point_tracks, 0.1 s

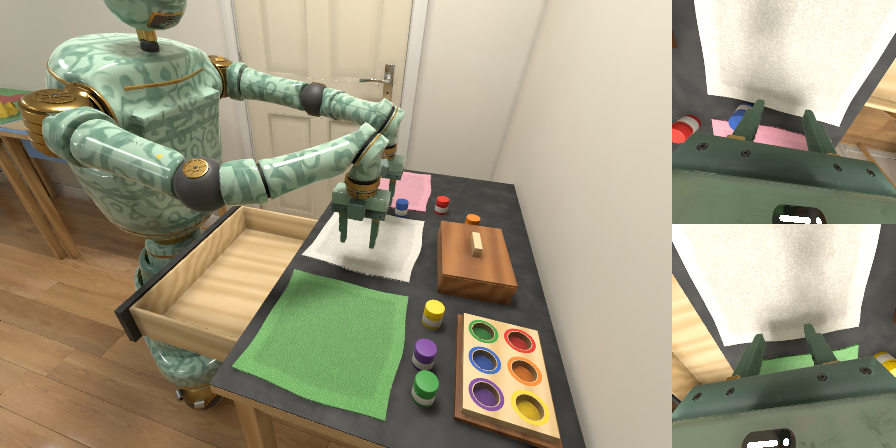R 48 33 723, -2 82 56, 95 19 -24, 54. L 110 -67 868, -1 82 57, -95 -18 25, 54. Base. Camera 1298, 1 -83 -56
0: (360.6, 189.9, 0.655)
1: (340.8, 234.5, 0.732)
2: (373.5, 241.3, 0.714)
10: (380.5, 155.2, 0.800)
11: (363.1, 195.5, 0.877)
12: (390.5, 199.9, 0.859)
base: (0.000, 0.000, 0.000)

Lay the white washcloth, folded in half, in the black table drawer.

0: (360.8, 198.0, 0.664)
1: (341.2, 241.2, 0.741)
2: (373.5, 248.2, 0.723)
10: (380.3, 162.4, 0.808)
11: (363.1, 201.6, 0.885)
12: (390.2, 206.3, 0.867)
